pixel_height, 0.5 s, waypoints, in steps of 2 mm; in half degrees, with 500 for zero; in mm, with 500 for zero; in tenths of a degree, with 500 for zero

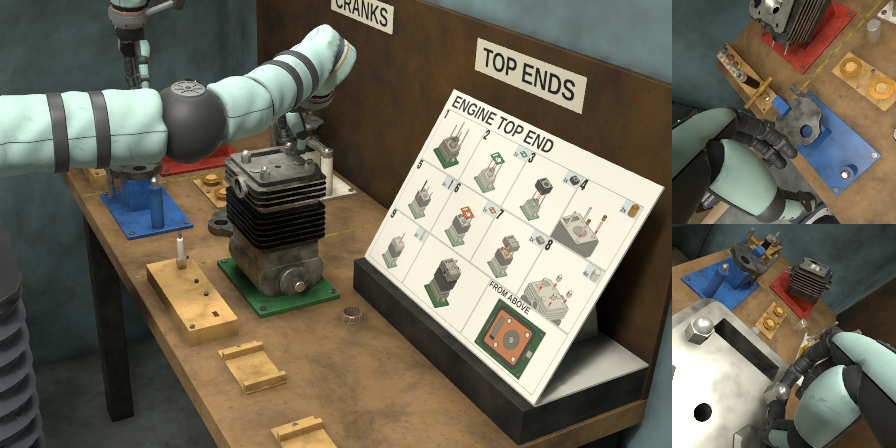R -61 484 1248, 0 100 -1, -40 1 92, 4, tips 14 26 90, 16 49 91, 6 37 61. L -329 431 1405, 19 91 -38, 42 -42 -80, 32, tips 13 -16 105, 20 -61 105, 5 -62 105. Base. Camera 1477, 1 44 90, 100 -2 0

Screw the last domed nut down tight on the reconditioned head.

R291153496500619499496t502509496i501493496m500500496 L141087523500500500501t500500500i500500500m500500500 B500500500
